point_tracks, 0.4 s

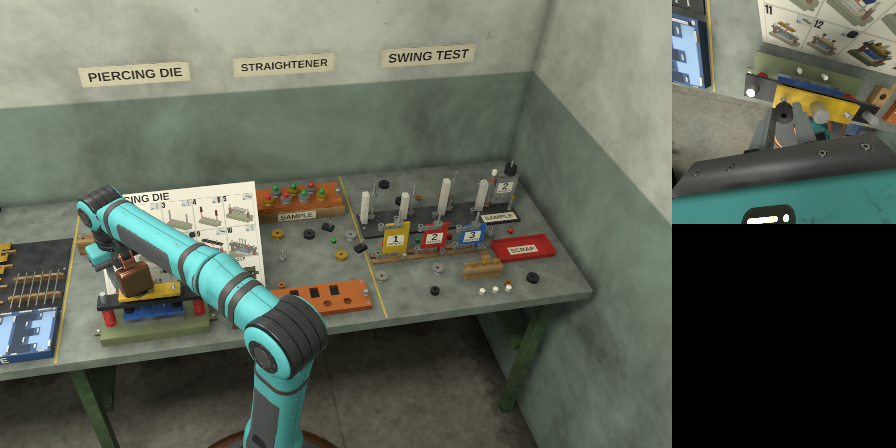R -520 132 1497, -4 74 67, 79 -39 48, 25. Base. Camera 1300, 3 -74 -67
0: (110.8, 241.5, 1.417)
1: (111.8, 281.4, 1.486)
2: (129.4, 273.4, 1.508)
base: (0.000, 0.000, 0.000)

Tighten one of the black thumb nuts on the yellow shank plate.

0: (110.8, 241.5, 1.417)
1: (101.3, 286.1, 1.474)
2: (139.4, 268.9, 1.520)
